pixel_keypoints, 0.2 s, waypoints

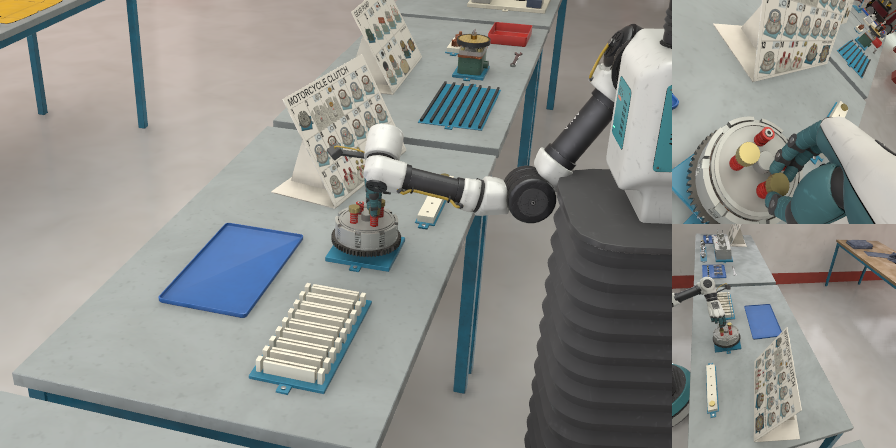R 84 -37 2054, -1 88 47, 4 -47 88, 16, tips 15 29 124, 24 59 125, 6 61 126, -10 42 56, -22 41 51. Base. Camera 1054, 1 -88 -47

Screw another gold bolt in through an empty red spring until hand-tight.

R539400500536477503539472496t502521493i498489496m500487494r500502499l500500500 B500500500
